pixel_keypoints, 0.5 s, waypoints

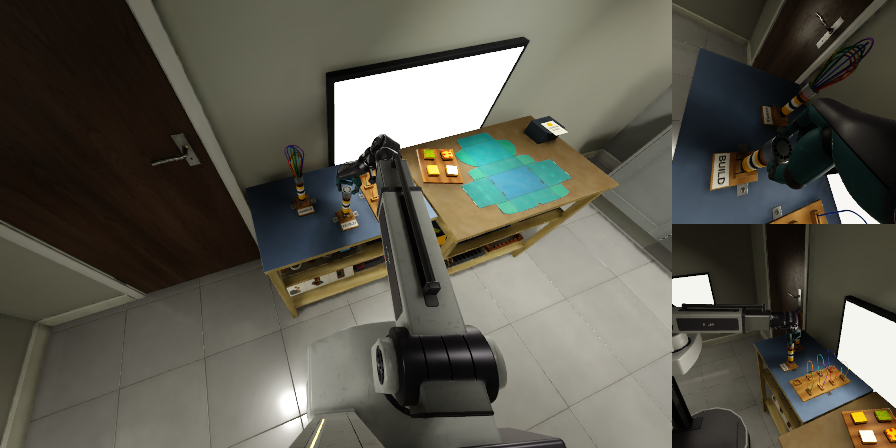R 41 -125 939, 2 56 83, -96 -21 16, 18, tips 15 23 122, 15 76 123, 6 36 87, -8 32 78, -18 32 70. Base. Camera 892, 0 -55 -84

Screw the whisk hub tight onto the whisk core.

R511412500512450499507447499t504536483i507456484m500498496r500499496l502499496 B500500500
